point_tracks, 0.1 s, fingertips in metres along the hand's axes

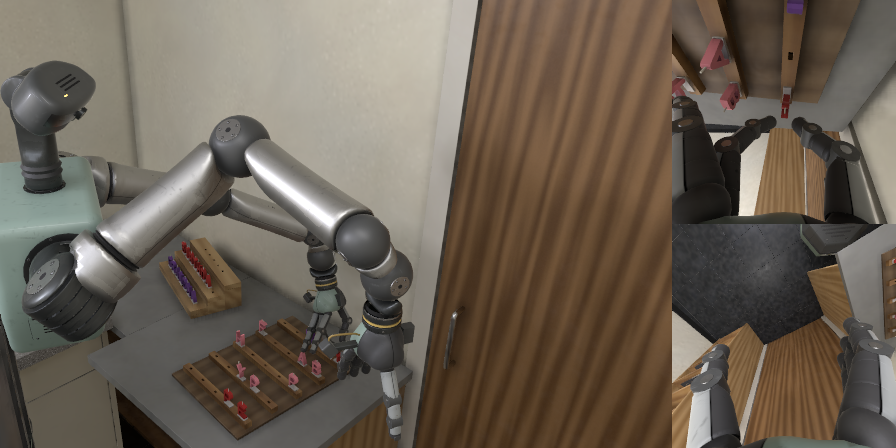R 61 280 1020, -5 89 45, -40 -44 81, 126, tips 0 -75 145, 23 74 147, 0 74 147, -23 74 147. L 3 313 1701, 18 98 13, 73 -22 64, 17, tips 0 18 145, 23 -98 133, 0 -16 146, -23 -102 129. Base. Camera 2006, 5 -89 -45
0: (378.8, 336.1, 0.965)
1: (393.7, 427.3, 0.961)
2: (353.4, 367.8, 1.079)
3 thumb: (0.000, -0.075, 0.145)
4 index: (0.023, 0.074, 0.147)
5 middle: (0.000, 0.074, 0.147)
6 ring: (-0.023, 0.074, 0.147)
10: (328.0, 296.2, 1.686)
11: (341.1, 336.6, 1.713)
12: (331.1, 341.2, 1.689)
13 thumb: (0.000, 0.018, 0.145)
14 index: (0.023, -0.098, 0.133)
15 middle: (0.000, -0.016, 0.146)
16 ring: (-0.023, -0.102, 0.129)
base: (0.000, 0.000, 0.000)

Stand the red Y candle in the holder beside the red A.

0: (378.7, 336.0, 0.965)
1: (393.6, 427.2, 0.961)
2: (353.4, 367.7, 1.079)
10: (327.8, 298.4, 1.688)
11: (340.9, 338.6, 1.715)
12: (330.8, 343.3, 1.691)
13 thumb: (0.000, 0.019, 0.145)
14 index: (0.023, -0.102, 0.129)
